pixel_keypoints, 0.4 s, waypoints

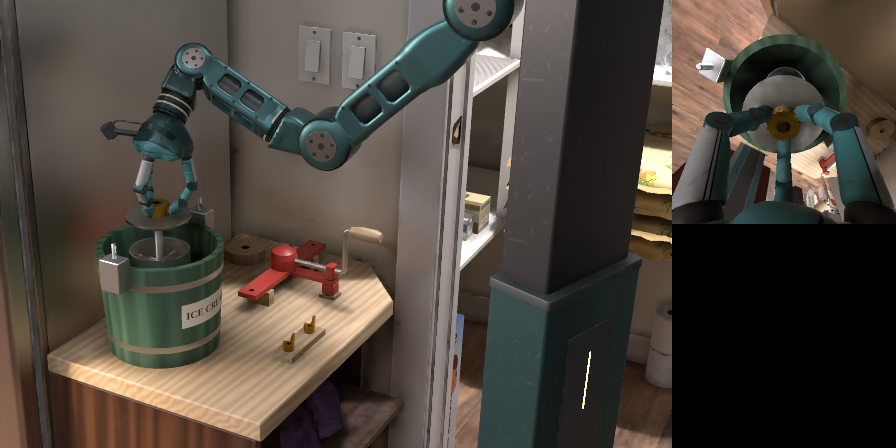R -305 -33 1797, -16 92 35, 42 -26 87, 32, tips 0 -24 152, 19 11 152, -23 13 151. Base. Camera 941, 2 -92 -39

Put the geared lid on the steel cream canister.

R330398508317500511328492504t500515494i482490491m517488492
